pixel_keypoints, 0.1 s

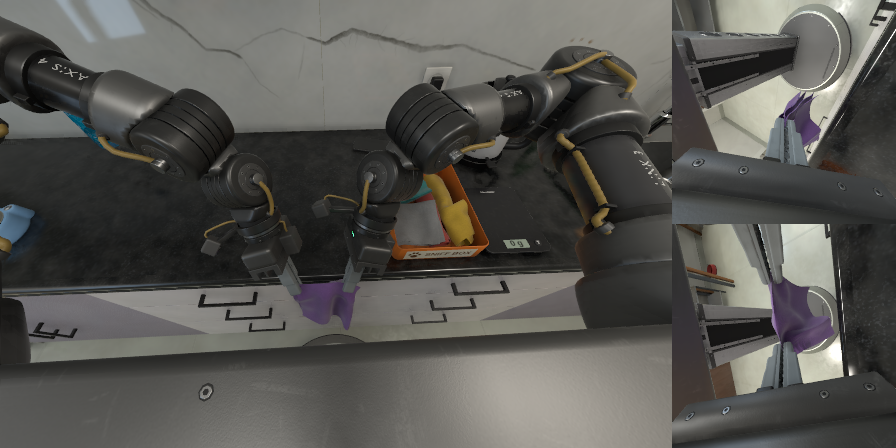R 24 111 418, -26 86 45, -11 -49 87, 2. L -76 115 414, 31 84 46, 3 -49 87, 3. Base. Head -3 56. Camera 522, 0 -56 -83

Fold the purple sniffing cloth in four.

R531516545513599542511589530 L432522545460592530459603543 B500500500
